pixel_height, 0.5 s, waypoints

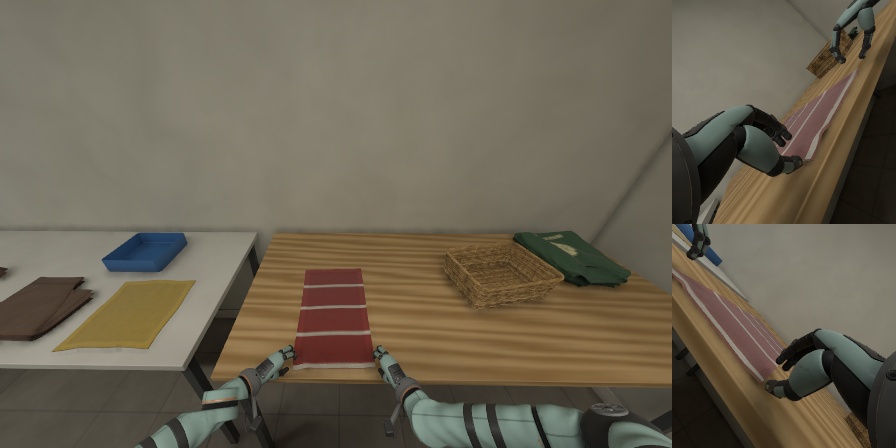R 125 696 358, -19 82 54, -28 -57 77, 25, tips 13 20 104, 18 58 105, 3 58 105. L -137 695 358, 35 82 45, -50 57 -65, 25, tips 13 -21 104, 18 -58 105, 3 -58 105. Base. Head 0 30. Camera 732, 0 52 86, 100 0 0

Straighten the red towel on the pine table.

R382360080500500500499t500500500i500500500m500500500 L282360080500500500499t500500500i500500500m500500500 B500500500 E500501
